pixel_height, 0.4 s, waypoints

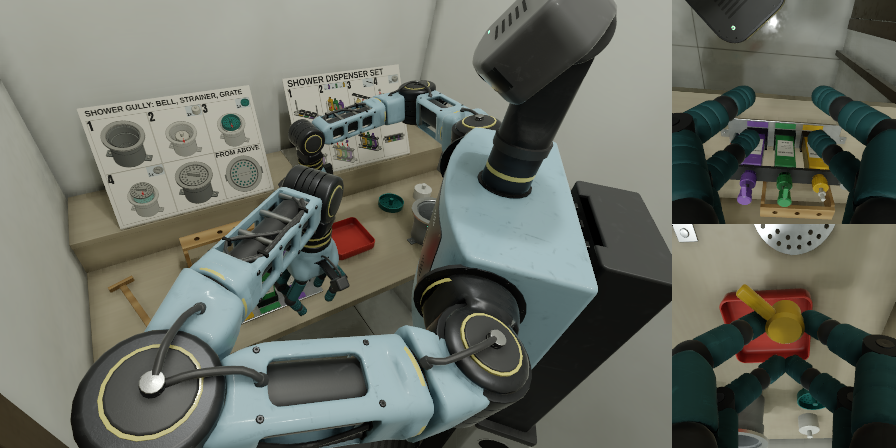R -10 630 776, 15 99 8, -46 0 89, 17, tips 19 -16 131, 19 18 130, -19 7 128, -19 -5 129. L -14 519 395, 0 100 0, -83 0 -55, 38, tips 19 27 131, 19 -27 131, -19 -27 131, -19 27 131. Base. Camera 778, 4 66 75, 100 -6 0

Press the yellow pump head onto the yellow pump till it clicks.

R318206149500500500485t500507497i497488496m500494497r500506497 L309293259500500500499i500500500m500500500r500500500 B499498518
